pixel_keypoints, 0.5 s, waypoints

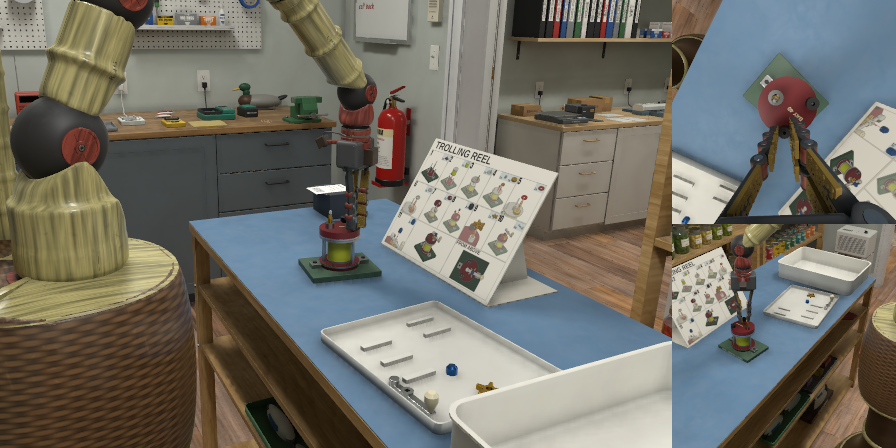R 39 -10 1434, -2 95 30, 44 -26 86, 16. Camera 553, 2 -95 -30

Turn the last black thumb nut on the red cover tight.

R518412500510492511523492490
